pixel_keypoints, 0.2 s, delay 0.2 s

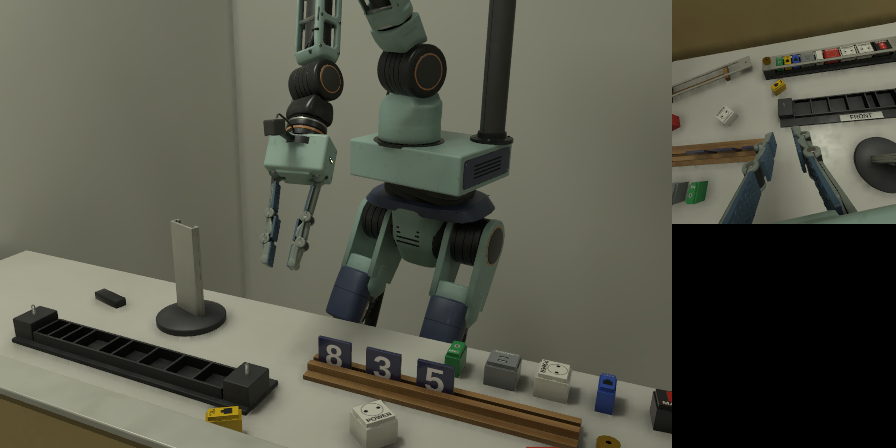R -79 43 944, -17 95 -26, -96 -10 26, 28. Base. Camera 515, 0 -95 -32

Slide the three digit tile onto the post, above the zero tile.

R462441490478557495445556481 B500500500
